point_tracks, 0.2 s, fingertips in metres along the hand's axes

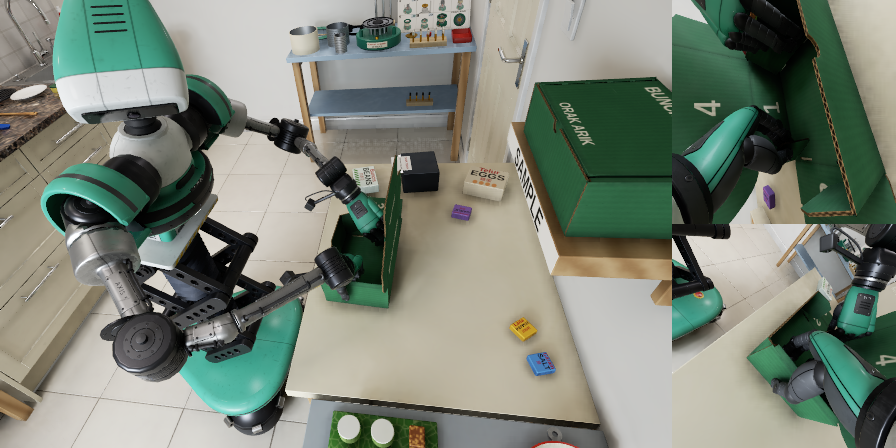R 26 159 913, 24 73 64, -2 -66 75, 29, tips 17 27 124, 23 74 125, 6 69 124, -10 42 59, -22 41 54. L 121 28 1023, 59 40 71, -29 -71 64, 0, tips 15 -38 123, 24 -52 124, 6 -50 125, -10 -43 56, -22 -42 51. Base. Camera 784, -11 -72 -69
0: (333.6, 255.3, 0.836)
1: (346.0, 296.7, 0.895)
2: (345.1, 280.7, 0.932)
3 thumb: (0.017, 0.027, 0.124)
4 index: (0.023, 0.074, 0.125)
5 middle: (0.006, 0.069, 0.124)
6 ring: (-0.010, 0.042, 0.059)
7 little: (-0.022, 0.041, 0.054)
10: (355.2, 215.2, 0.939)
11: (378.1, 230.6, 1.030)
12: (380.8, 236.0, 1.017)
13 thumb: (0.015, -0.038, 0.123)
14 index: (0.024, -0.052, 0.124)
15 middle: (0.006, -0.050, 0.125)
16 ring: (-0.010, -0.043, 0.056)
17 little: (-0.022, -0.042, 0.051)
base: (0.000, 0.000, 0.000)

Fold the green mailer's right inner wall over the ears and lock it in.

0: (334.4, 252.9, 0.839)
1: (346.8, 294.9, 0.895)
2: (346.1, 280.5, 0.930)
3 thumb: (0.017, 0.028, 0.123)
7 little: (-0.022, 0.040, 0.054)
10: (356.0, 216.6, 0.944)
11: (378.3, 231.7, 1.035)
12: (381.0, 237.1, 1.023)
13 thumb: (0.021, -0.068, 0.108)
14 index: (0.021, -0.042, 0.120)
15 middle: (0.004, -0.033, 0.115)
16 ring: (-0.010, -0.043, 0.055)
17 little: (-0.021, -0.041, 0.051)
